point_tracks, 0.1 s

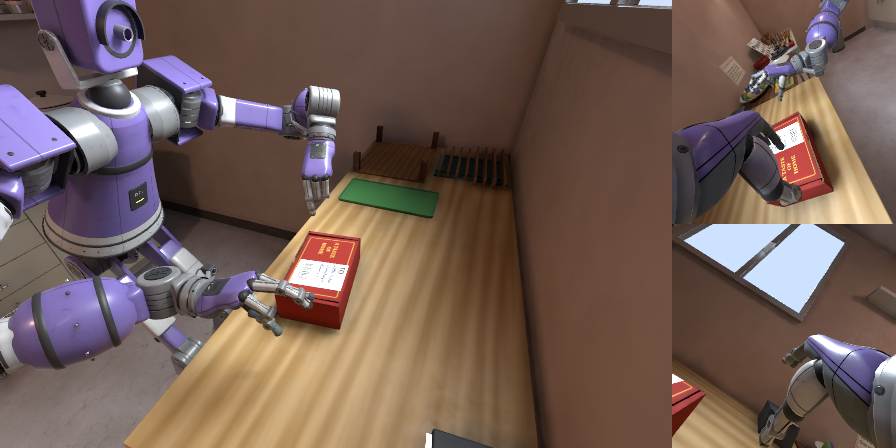R -75 146 491, 83 54 13, 50 -62 -60, 96, tips 15 -10 124, 24 101 126, 7 105 126, -10 40 66. L -50 -53 719, 2 81 58, 8 -58 81, 39, tips 15 -10 124, 15 -84 125, 7 -43 74, -10 -40 66. Base. Camera 1372, -2 -81 -59
0: (222.6, 275.6, 0.474)
1: (274.7, 329.0, 0.526)
2: (304.3, 297.1, 0.455)
3: (0.015, -0.010, 0.124)
4: (0.024, 0.101, 0.126)
5: (0.007, 0.105, 0.126)
6: (-0.010, 0.040, 0.066)
10: (310.4, 152.2, 0.649)
11: (315.4, 194.3, 0.743)
12: (312.1, 207.3, 0.695)
13: (0.015, -0.010, 0.124)
14: (0.015, -0.084, 0.125)
15: (0.007, -0.043, 0.074)
16: (-0.010, -0.040, 0.066)
base: (0.000, 0.000, 0.000)

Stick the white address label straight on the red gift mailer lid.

0: (222.7, 275.7, 0.474)
1: (274.7, 329.1, 0.526)
2: (304.3, 297.4, 0.456)
3: (0.015, -0.011, 0.124)
4: (0.024, 0.104, 0.125)
10: (312.0, 149.5, 0.653)
11: (317.2, 189.7, 0.755)
12: (313.0, 206.7, 0.692)
13: (0.015, 0.005, 0.124)
14: (0.015, -0.099, 0.125)
15: (0.006, -0.043, 0.074)
